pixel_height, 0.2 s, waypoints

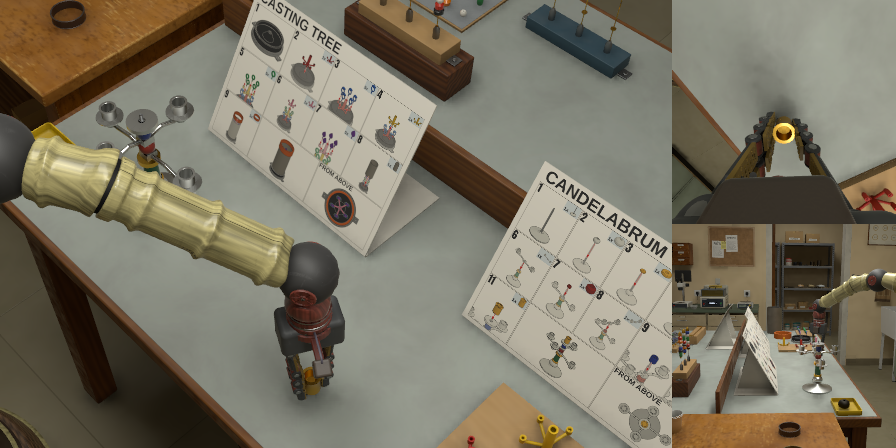R -25 1334 756, 1 100 1, 96 -1 27, 26. Camera 1382, 1 78 62, 100 -1 0

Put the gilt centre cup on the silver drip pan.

R310360100500492500486
